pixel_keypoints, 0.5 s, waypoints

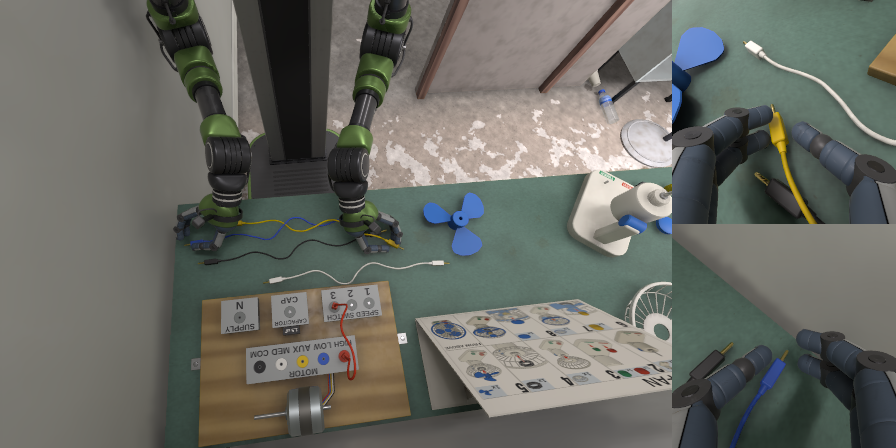R -338 36 739, -74 54 39, -64 -75 -18, 20, tips 0 -19 145, 12 19 147, -12 18 147. L 133 48 797, 68 55 48, -66 74 8, 16, tips 0 15 144, 12 -18 147, -12 -19 147. Base. Camera 776, 6 -34 -94

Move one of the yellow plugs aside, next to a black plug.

R386480500362533501348511499t500500500i500500500m500500500 L519483487543535491557510489t500518505i500500499m500500500
